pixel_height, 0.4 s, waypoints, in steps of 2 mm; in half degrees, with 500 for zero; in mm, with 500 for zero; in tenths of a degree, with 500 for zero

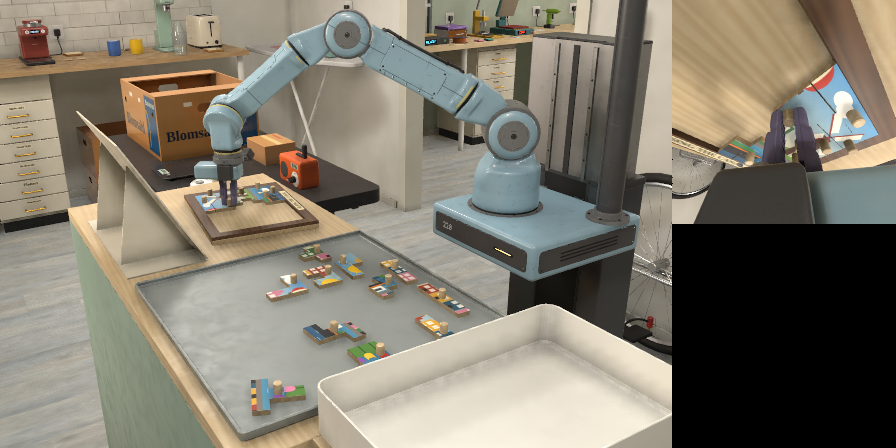R -255 522 1534, -1 100 0, -99 -1 14, 11. Base. Camera 1417, -1 36 93, 100 2 0

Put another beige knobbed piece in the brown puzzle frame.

R231199447500500500510 B500500500
